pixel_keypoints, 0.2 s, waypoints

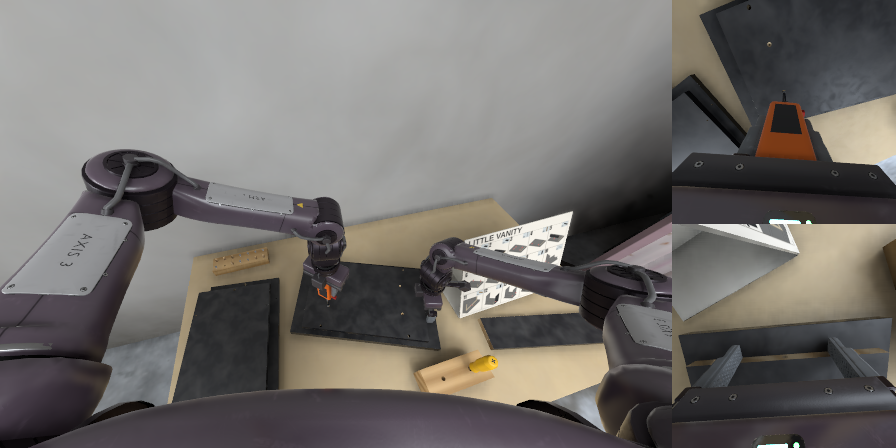R 313 268 772, 18 64 74, -10 76 -64, 110. L -27 183 646, -2 66 75, 88 36 -30, 42. Base. Head 0 50. Camera 1570, 0 -64 -77

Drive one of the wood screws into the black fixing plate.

R594591501585585505592646497 L488565518497602517482590513 B500500500
